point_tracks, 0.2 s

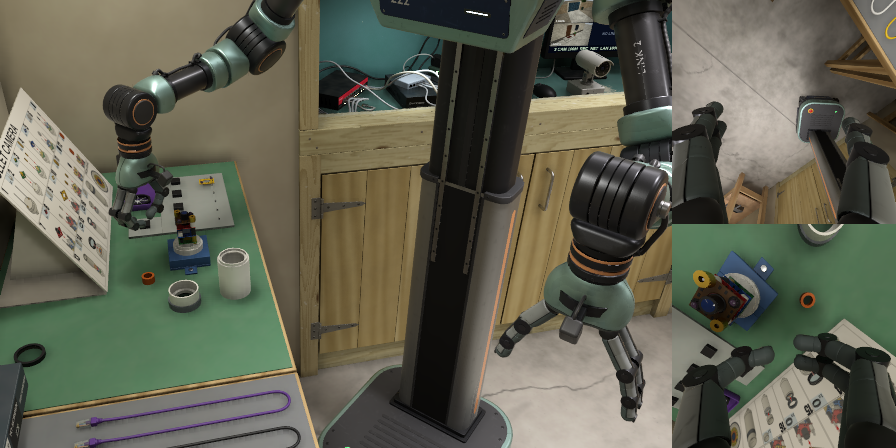R -372 -3 1281, -4 86 50, -49 42 -76, 18, tips 0 -18 129, 12 17 130, -12 17 130. L 263 170 754, -2 85 53, -82 -32 48, 126, tips 0 75 145, 12 -74 147, -12 -74 147. Base. Camera 1627, 3 -85 -53
0: (136.4, 165.2, 1.220)
1: (150.1, 217.2, 1.295)
2: (136.0, 225.5, 1.266)
3: (0.000, -0.018, 0.129)
4: (0.012, 0.017, 0.130)
5: (-0.012, 0.017, 0.130)
10: (589.4, 288.9, 0.690)
11: (505.1, 345.8, 0.789)
12: (631.2, 401.2, 0.719)
13: (0.000, 0.075, 0.145)
14: (0.012, -0.074, 0.147)
15: (-0.012, -0.074, 0.147)
base: (0.000, 0.000, 0.000)

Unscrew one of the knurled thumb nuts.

0: (146.0, 149.5, 1.236)
1: (160.0, 202.9, 1.307)
2: (143.6, 207.9, 1.287)
3: (0.000, -0.016, 0.128)
4: (0.012, 0.014, 0.129)
5: (-0.012, 0.014, 0.129)
10: (589.4, 289.0, 0.690)
11: (505.0, 346.0, 0.789)
12: (631.1, 401.5, 0.719)
